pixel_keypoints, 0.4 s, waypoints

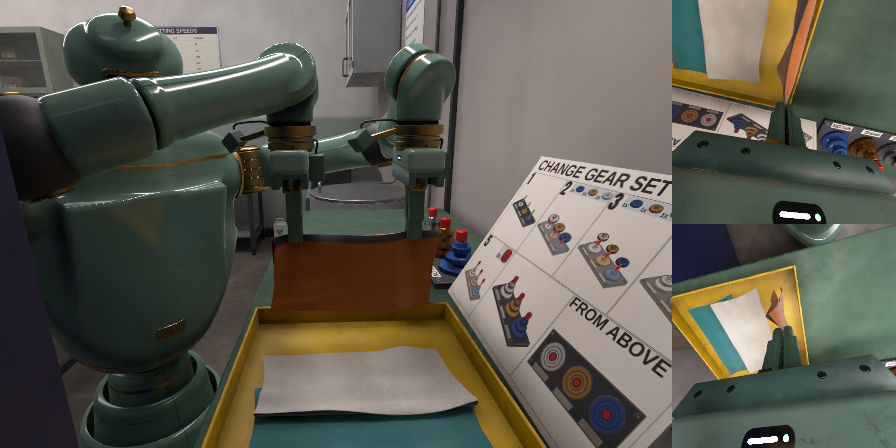R -59 13 532, 2 97 25, -4 -25 97, 2. L 116 9 542, 2 96 27, -4 -26 96, 2. Base. Camera 322, -1 -97 -26

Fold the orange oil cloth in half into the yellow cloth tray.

R452432510455557507457548514 L576429501571545497575551505 B500500500
